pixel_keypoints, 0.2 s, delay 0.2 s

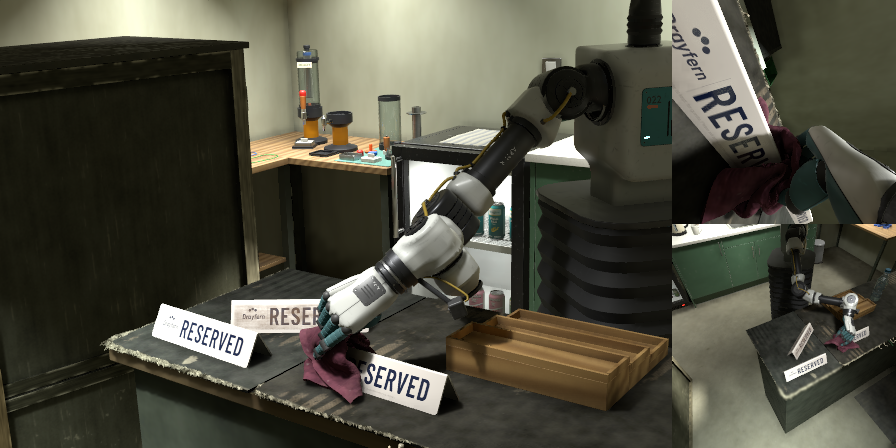R -7 189 1443, -46 65 60, -65 21 -73, 19, tips 13 26 123, 15 73 125, 6 46 62, -10 43 56, -22 42 51. Base. Camera 600, -5 -96 -26

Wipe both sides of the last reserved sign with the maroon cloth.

R529616504497682501487689509t503508499i502488498m500499501r500500500l501499501 B500500500
